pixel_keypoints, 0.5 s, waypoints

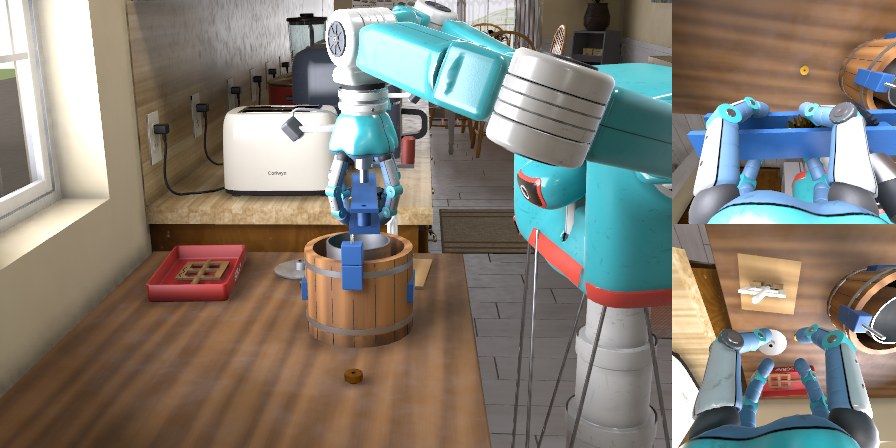R 61 -130 1473, 3 96 27, -79 19 -59, 40, tips 0 -27 123, 26 0 123, 0 27 123, -26 0 123. L 36 -16 1003, 2 95 30, -68 -21 70, 47, tips 0 30 122, 30 0 121, 0 -29 122, -29 0 122. Base. Camera 534, -3 -96 -28

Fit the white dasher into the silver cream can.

R529296500542391499520397501t500500500i500500500m500500500r500500500 L525337498512473493541484504t500470485i457499470m504543470r542499469 B495506436
